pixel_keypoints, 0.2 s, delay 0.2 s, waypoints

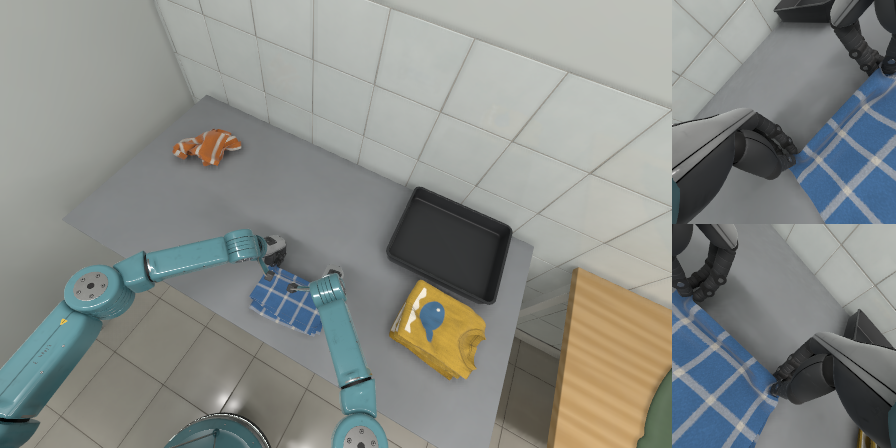R -26 192 891, -16 62 77, 34 -69 63, 0, tips 14 38 125, 22 50 126, 5 50 125. L -186 115 919, -16 62 77, -50 62 -60, 0, tips 16 -44 122, 25 -54 125, 4 -53 124. Base. Camera 1692, 7 -47 -88

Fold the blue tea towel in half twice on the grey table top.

R496561445489599449491591450t504530487i497480490m500491495 L435514447432555451437548452t502479490i494515493m501508496 B499500500
